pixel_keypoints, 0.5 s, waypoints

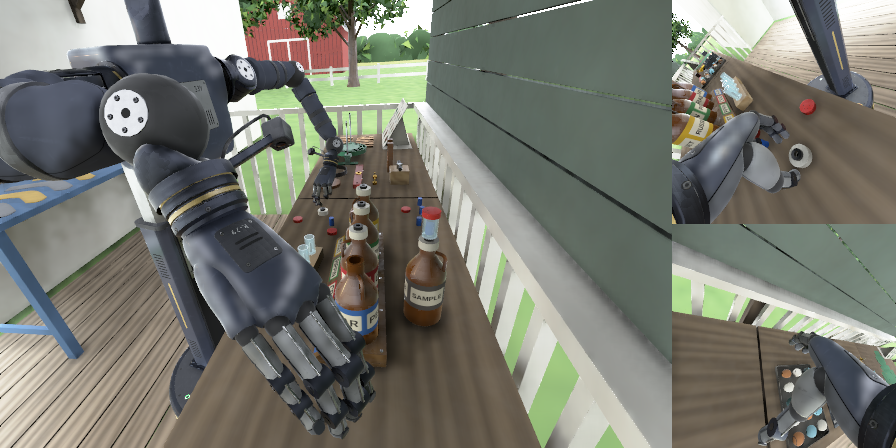R -36 116 283, 6 87 48, 76 27 -59, 96, tips 15 -26 115, 21 120 115, 4 120 116, -13 121 113, -28 116 93. L -54 -100 1270, 7 87 49, 45 -46 76, 51, tips 15 -14 124, 24 -80 125, 7 -80 125, -10 -41 66, -21 -39 60. Base. Camera 583, -6 -87 -48

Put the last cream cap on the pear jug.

R439522498t500500500m500500500r500500500l500501499 L483423502490459506481472499t500500500i500501500m500501500r500500499l500500500 B500500500
